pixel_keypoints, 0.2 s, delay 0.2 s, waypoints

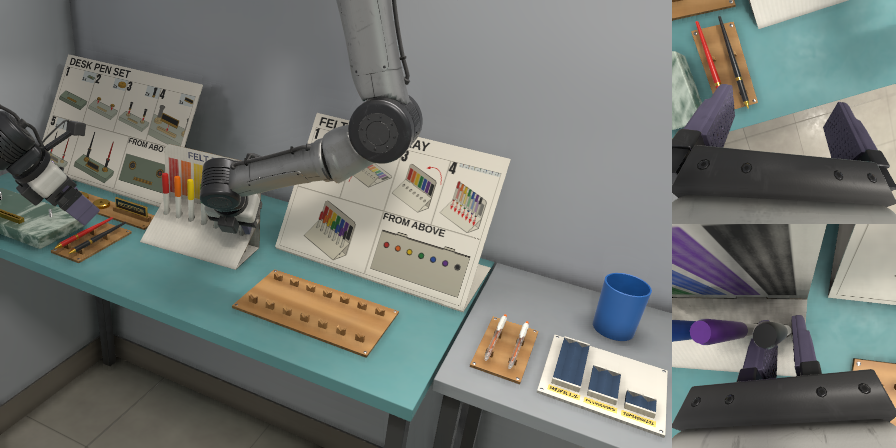R -192 -3 1304, 7 40 92, 98 16 -15, 19. L -474 -39 1169, 40 56 73, 64 40 -66, 94. Base. Camera 689, 7 -88 -46

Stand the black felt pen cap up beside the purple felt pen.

R387439454392478459413484458 L192404500253485500230450500 B500500500
